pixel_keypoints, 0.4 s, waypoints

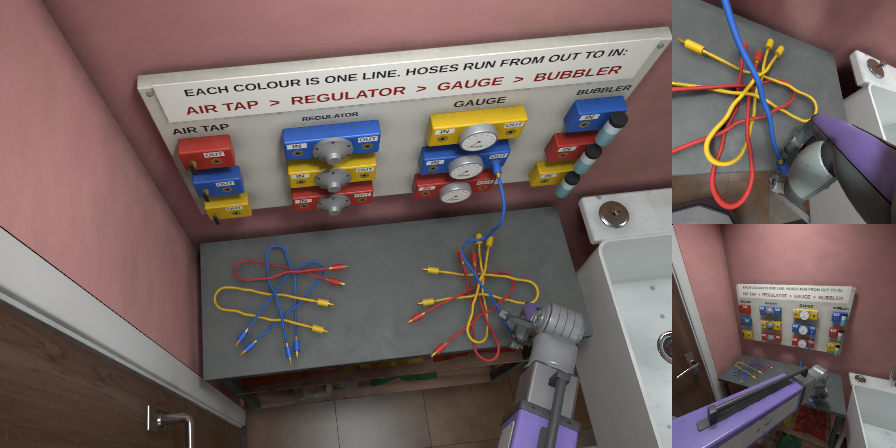R 383 243 1261, -21 68 71, 40 -60 69, 6, tips 15 30 122, 15 66 123, 6 36 87, -9 31 79, -18 32 70. Base. Camera 1277, 0 -40 -92

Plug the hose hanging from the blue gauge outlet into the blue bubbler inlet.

R702619500675672502678663498t500507500i502492499m500500500r500501499l500499501 B500500500
